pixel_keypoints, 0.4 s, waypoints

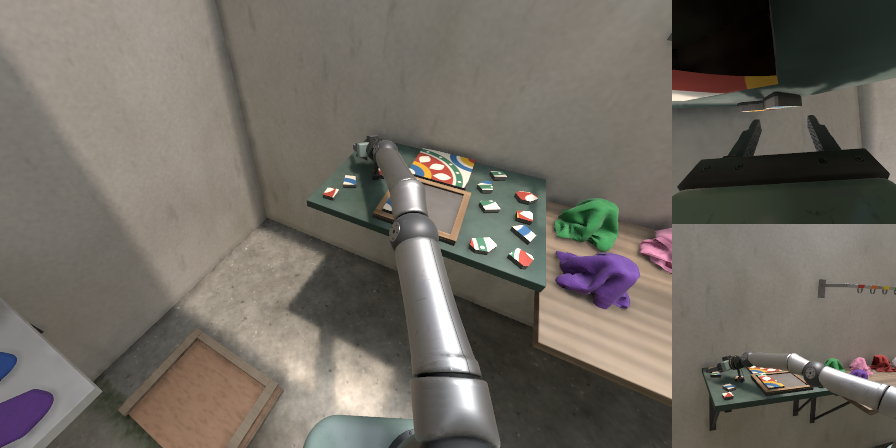R 110 -298 1051, -19 -36 91, -98 14 -15, 66. Camera 563, 0 -72 -70

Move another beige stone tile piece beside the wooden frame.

R537398519538389516517392516
